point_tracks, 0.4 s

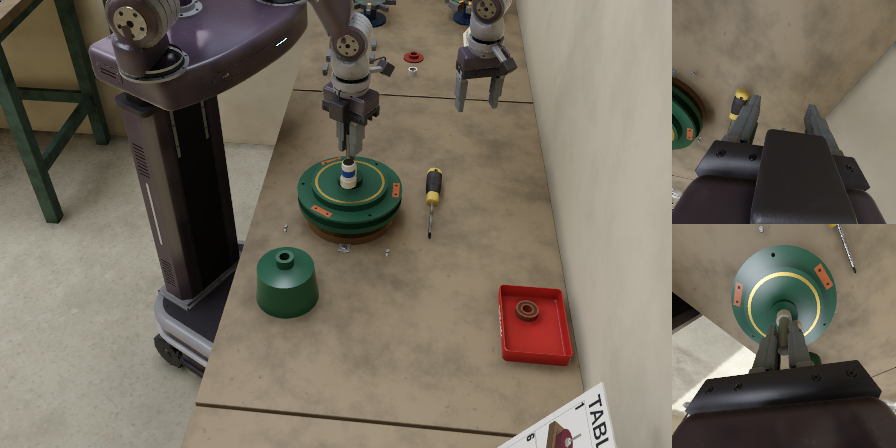R 27 -150 1305, 1 74 67, 80 40 -45, 16. L 298 -259 1457, 1 74 68, 98 -12 12, 64. Base. Camera 944, -1 -74 -67
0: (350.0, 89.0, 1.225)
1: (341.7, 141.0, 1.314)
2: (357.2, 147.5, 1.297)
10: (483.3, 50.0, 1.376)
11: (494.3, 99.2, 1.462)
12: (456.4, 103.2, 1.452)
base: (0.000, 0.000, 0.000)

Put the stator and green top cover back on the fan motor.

0: (350.0, 87.3, 1.223)
1: (345.1, 140.9, 1.307)
2: (353.7, 144.5, 1.298)
10: (483.2, 49.7, 1.376)
11: (494.2, 99.0, 1.463)
12: (456.2, 103.0, 1.452)
